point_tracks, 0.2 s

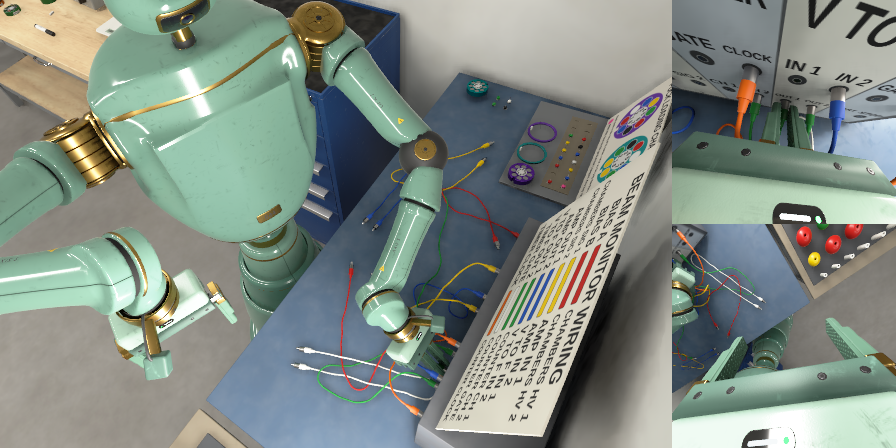R -206 164 630, 11 56 82, -83 51 -23, 110. L 214 290 897, 63 69 35, -56 72 -40, 11. Base. Camera 993, -11 -56 -82
0: (153.5, 303.0, 0.531)
1: (231.4, 311.7, 0.645)
2: (149.6, 363.3, 0.615)
10: (405.5, 329.0, 0.855)
11: (435.8, 370.9, 0.891)
12: (442.8, 358.1, 0.904)
base: (0.000, 0.000, 0.000)

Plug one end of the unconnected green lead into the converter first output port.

0: (154.9, 304.3, 0.531)
1: (232.5, 312.7, 0.645)
2: (150.7, 364.4, 0.615)
10: (408.7, 330.8, 0.854)
11: (440.8, 370.6, 0.891)
12: (445.3, 362.2, 0.899)
